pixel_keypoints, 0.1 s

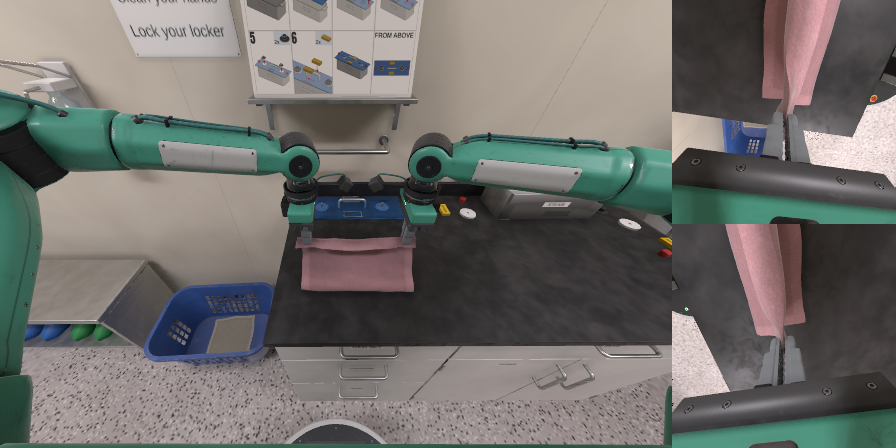R 172 34 547, 0 74 67, 1 -67 74, 4. L -70 33 546, 0 75 66, -1 66 -75, 4. Base. Head 0 41. Camera 538, 0 -75 -66

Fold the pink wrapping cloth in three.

R579452522568515524567509514 L467451522471515525472508514 B500500500
